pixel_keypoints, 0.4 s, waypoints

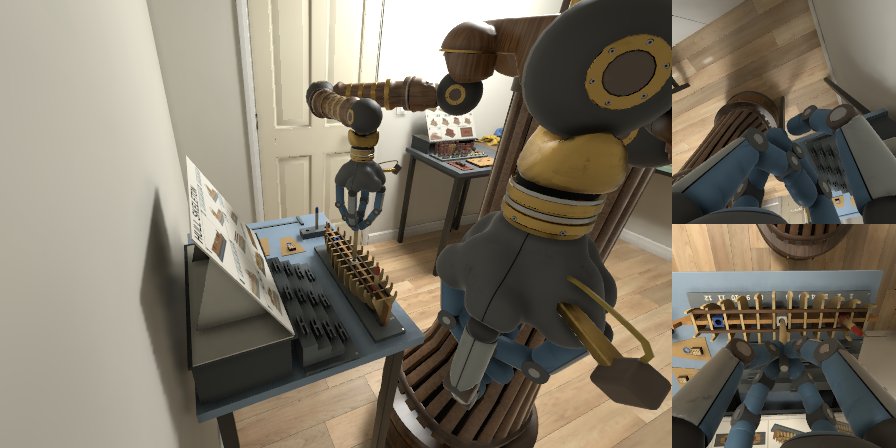R 59 -4 886, -3 89 45, -38 41 -83, 6, tips 0 -12 179, 13 0 179, 0 14 180, -14 0 179. L 150 154 329, -3 87 49, -73 31 -61, 6, tips 0 18 170, -25 0 113, -1 -7 177, 15 0 151. Base. Camera 645, 4 -87 -49

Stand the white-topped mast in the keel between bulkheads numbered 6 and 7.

R523438502521497499519502507t499510494i492501496m499483490r511501493 L679585501637735496650709504t500499497i499500501m500499499r502500498 B500500500
